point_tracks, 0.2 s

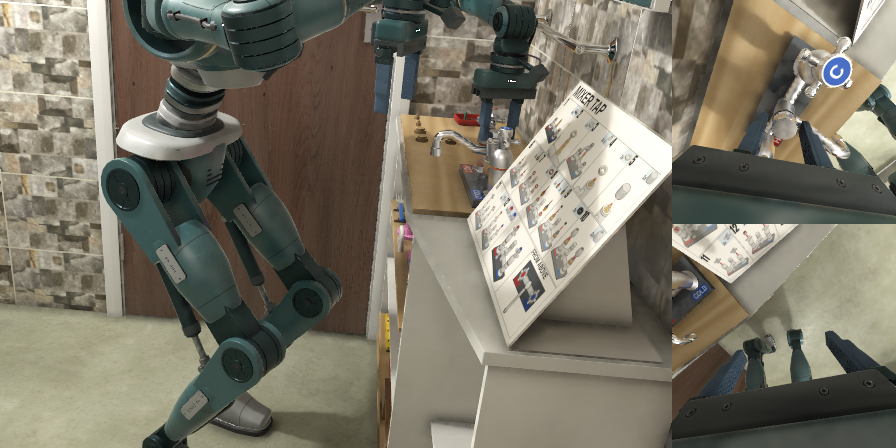R 94 -198 1103, -7 92 38, -41 32 -85, 110. L 310 -173 1348, -7 92 38, -97 3 -25, 44. Base. Camera 1204, 7 -92 -38
0: (402.6, 18.3, 1.057)
1: (407.9, 90.3, 1.158)
2: (379.6, 104.5, 1.047)
10: (505.8, 70.3, 1.302)
11: (480.6, 133.0, 1.340)
12: (511.1, 132.9, 1.356)
base: (0.000, 0.000, 0.000)

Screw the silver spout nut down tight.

0: (402.7, 18.4, 1.057)
1: (408.0, 90.4, 1.158)
2: (379.7, 104.6, 1.047)
10: (505.7, 70.5, 1.302)
11: (485.7, 135.4, 1.328)
12: (505.4, 131.1, 1.369)
